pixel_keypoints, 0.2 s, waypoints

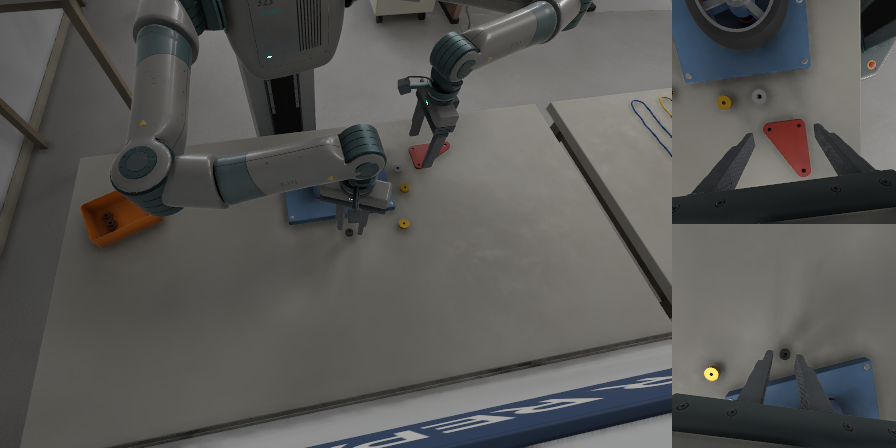R 33 4 782, -3 47 88, -97 -22 9, 36. L 220 -199 885, -3 47 88, -20 -87 45, 96. Base. Camera 1508, 2 -47 -88

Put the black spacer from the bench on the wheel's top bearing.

R516463510524508508502500508 L596332500 B500500500
